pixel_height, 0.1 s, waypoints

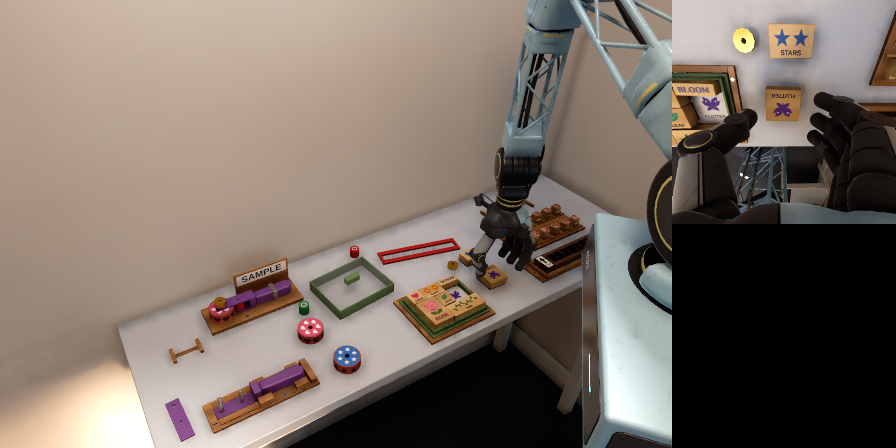R 399 850 1003, 2 100 0, 89 -2 46, 73, tips 0 -49 176, 30 47 178, 0 47 178, -30 47 178. Base. Camera 915, 0 59 81, 100 0 0

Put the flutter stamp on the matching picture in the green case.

R492270037501500500497t500502500i500499500m500499500r500499500 B500500500
